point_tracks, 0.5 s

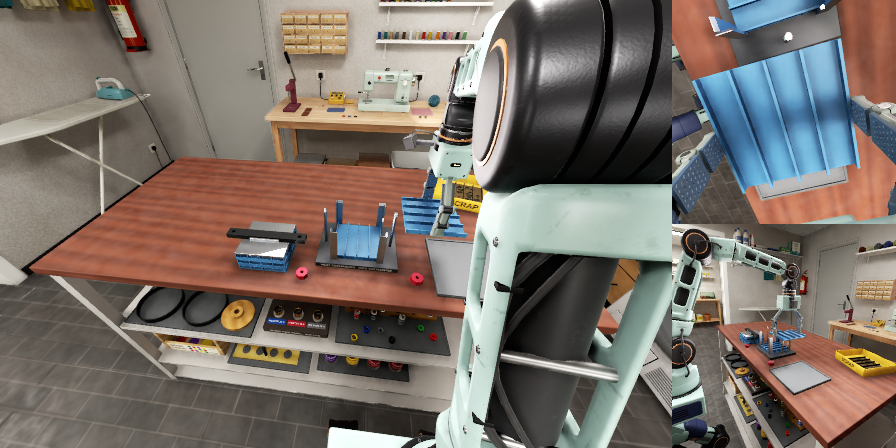R 227 -23 588, 0 76 65, 13 -64 76, 128. Base. Head 6 40. Camera 520, 0 -77 -64
0: (444.6, 167.7, 0.511)
1: (435.9, 234.5, 0.532)
2: (425.8, 196.1, 0.644)
base: (0.000, 0.000, 0.000)
head: (0.106, 0.699)

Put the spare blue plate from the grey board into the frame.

0: (384.1, 158.1, 0.534)
1: (378.0, 221.6, 0.557)
2: (377.5, 188.2, 0.666)
head: (0.104, 0.698)
